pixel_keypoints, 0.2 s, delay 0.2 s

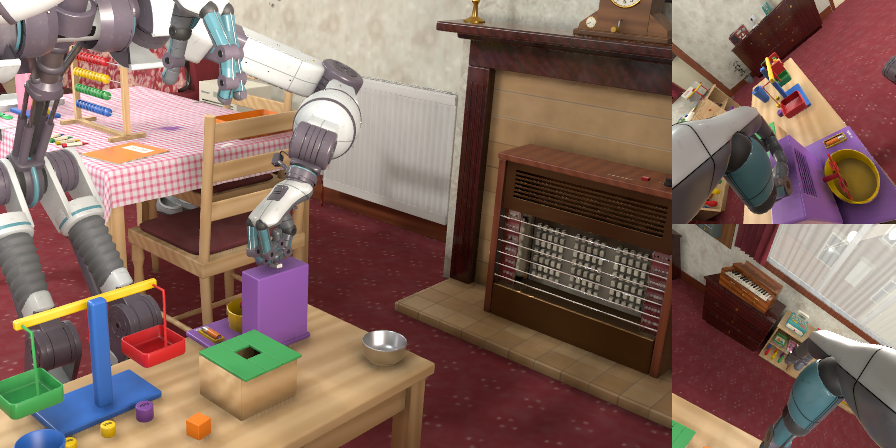R -182 -194 1071, -4 94 33, 71 26 -65, 119, tips 21 -14 152, 30 130 154, 6 130 155. L -125 81 1584, 4 96 27, 61 -24 75, 0, tips 24 -49 133, 28 -65 135, 9 -56 79. Camera 784, 3 -94 -33

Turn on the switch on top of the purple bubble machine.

R363149500 L429438495441523499427530489t500521502i497477500m500501511
